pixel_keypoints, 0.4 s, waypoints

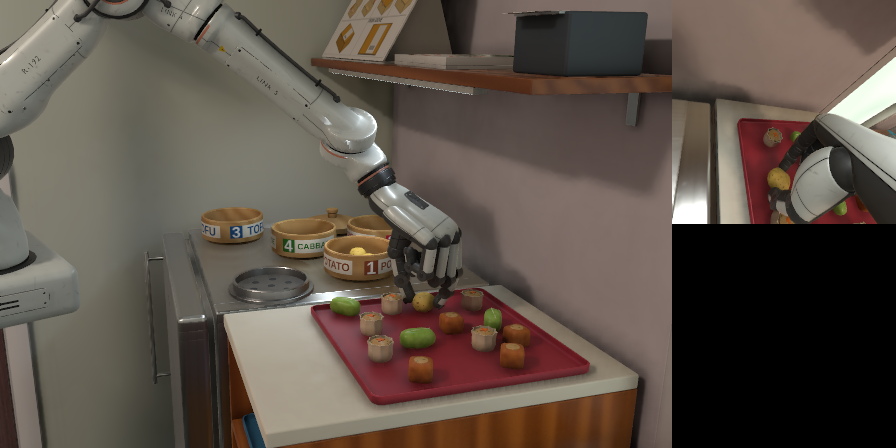R 147 118 1137, -1 96 27, 91 12 -41, 15, tips 21 40 176, 21 92 178, 9 61 101, -14 57 90, -30 56 81. Base. Camera 440, 0 -97 -26

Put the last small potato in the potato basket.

R591479494582582492593585497t500505499i500495499m500500493r500501493l500502495 B500500500
